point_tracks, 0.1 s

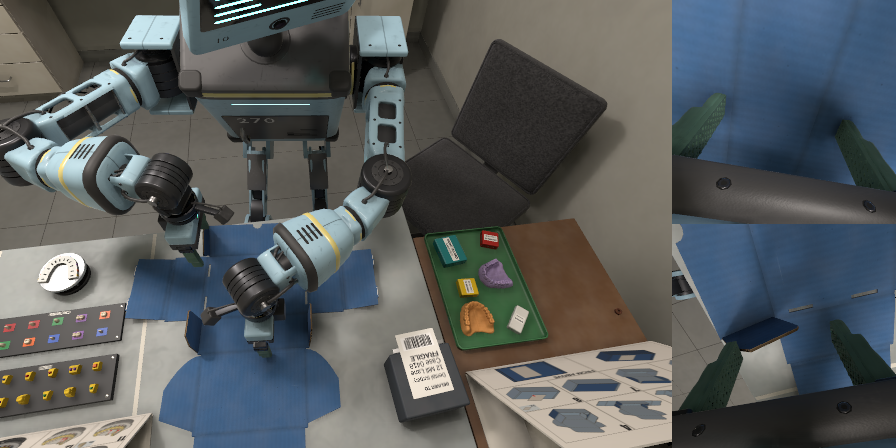R -287 40 786, -3 53 85, 6 85 -53, 80. L -144 212 775, -3 54 84, -7 -84 53, 100. Base. Camera 1607, 4 -54 -84
0: (181.0, 210.4, 0.684)
1: (202.2, 222.0, 0.812)
2: (196.0, 263.5, 0.759)
10: (258.0, 304.8, 0.673)
11: (266.9, 297.8, 0.807)
12: (265.1, 354.8, 0.743)
base: (0.000, 0.000, 0.000)

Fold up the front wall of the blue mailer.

0: (201.7, 197.8, 0.710)
1: (218.8, 215.4, 0.835)
2: (213.9, 250.2, 0.783)
10: (258.6, 306.7, 0.684)
11: (267.5, 299.5, 0.817)
12: (265.7, 356.2, 0.752)
